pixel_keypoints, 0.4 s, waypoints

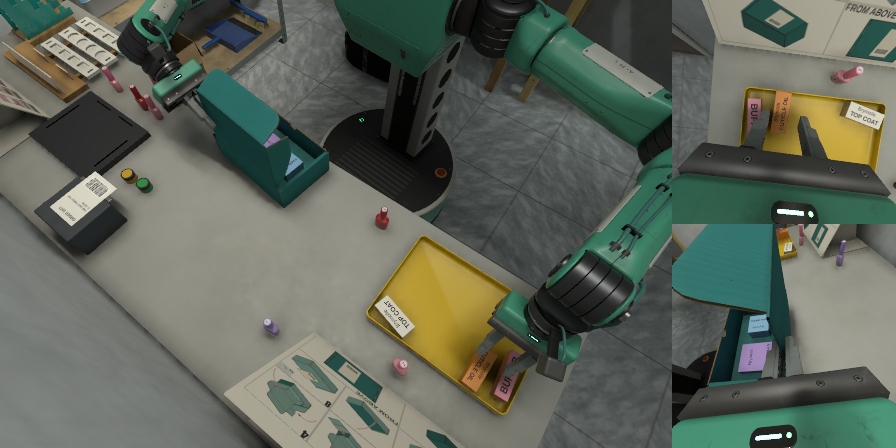R -266 -223 811, 65 73 22, -65 68 -34, 6. L 265 220 610, -25 68 69, -76 -58 29, 40. Base. Camera 752, -1 -46 -89

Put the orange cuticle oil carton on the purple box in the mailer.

R337281501381343499374351502 L696652544638686537670721538 B500500500
